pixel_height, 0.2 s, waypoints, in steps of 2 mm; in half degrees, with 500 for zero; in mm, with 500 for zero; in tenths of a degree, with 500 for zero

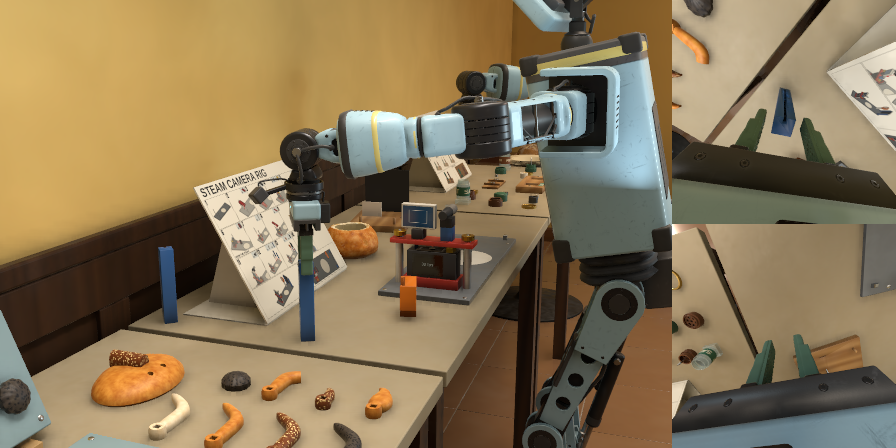R 392 317 2315, -1 100 0, -39 -1 -92, 27. L -61 382 1354, 0 100 -1, -13 1 99, 48. Base. Camera 1376, 0 22 97, 100 2 0

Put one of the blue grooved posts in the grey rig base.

R467152530500500499500 L305275485500500500500 B500499500
